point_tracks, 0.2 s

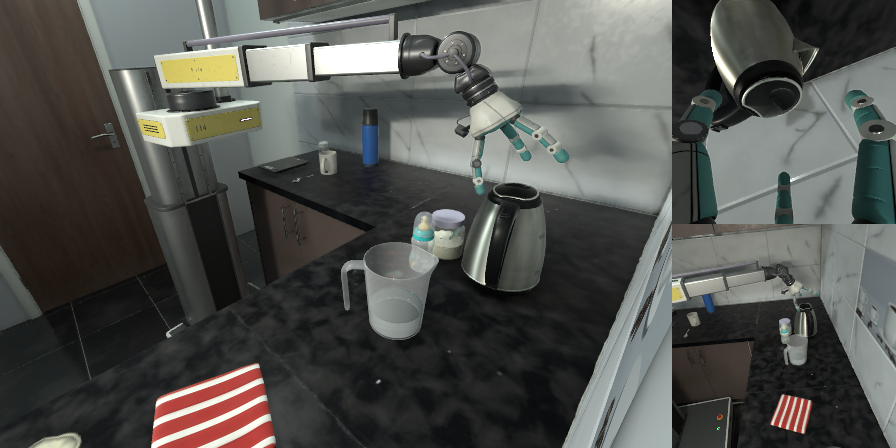R 359 -111 619, 53 84 10, 84 -49 -24, 142, tips 0 -82 146, 71 41 147, -71 41 147. Camera 462, -6 -89 -45
0: (489.9, 111.6, 0.607)
1: (480.0, 187.4, 0.638)
2: (561.4, 142.7, 0.599)
3: (0.000, -0.082, 0.146)
4: (0.071, 0.041, 0.147)
5: (-0.071, 0.041, 0.147)

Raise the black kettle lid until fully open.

0: (495.7, 115.0, 0.606)
1: (476.9, 189.9, 0.641)
2: (561.3, 154.0, 0.604)
4: (0.071, 0.041, 0.146)
